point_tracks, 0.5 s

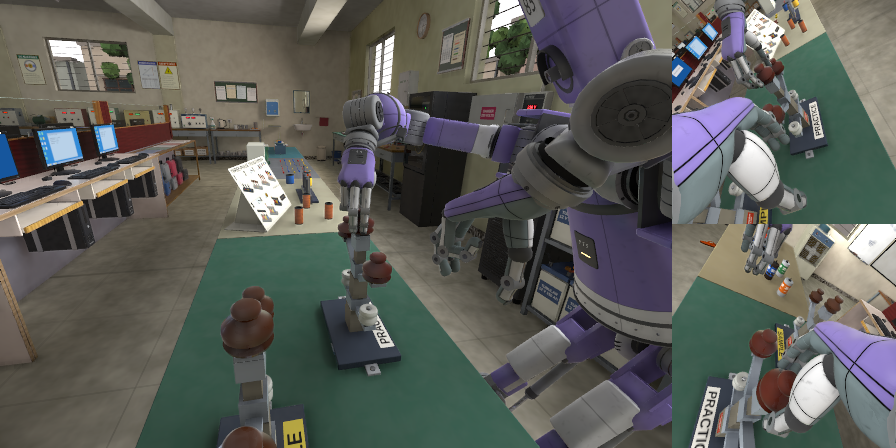R 49 -7 600, -2 94 34, -18 33 -93, 57, tips 14 11 125, 24 82 126, 6 83 125, -10 40 66. L 170 65 375, -2 94 34, 50 30 -81, 60, tips 15 -9 125, 24 -84 125, 7 -84 125, -10 -40 66. Base. Camera 456, 2 -94 -34
0: (363.0, 157.4, 0.559)
1: (361.9, 213.7, 0.635)
2: (357.7, 226.1, 0.564)
3: (0.014, 0.011, 0.125)
4: (0.024, 0.082, 0.126)
5: (0.006, 0.083, 0.125)
6: (-0.010, 0.040, 0.066)
10: (493.4, 178.9, 0.334)
11: (505.1, 291.7, 0.343)
12: (448.1, 262.6, 0.407)
13: (0.015, -0.009, 0.125)
14: (0.024, -0.084, 0.125)
15: (0.007, -0.084, 0.125)
16: (-0.010, -0.040, 0.066)
base: (0.000, 0.000, 0.000)

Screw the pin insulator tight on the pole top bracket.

0: (363.7, 157.4, 0.559)
1: (344.8, 215.5, 0.622)
2: (377.2, 224.2, 0.576)
6: (-0.010, 0.040, 0.065)
10: (493.1, 179.1, 0.335)
11: (505.1, 292.0, 0.343)
12: (447.7, 262.6, 0.408)
13: (0.016, -0.009, 0.125)
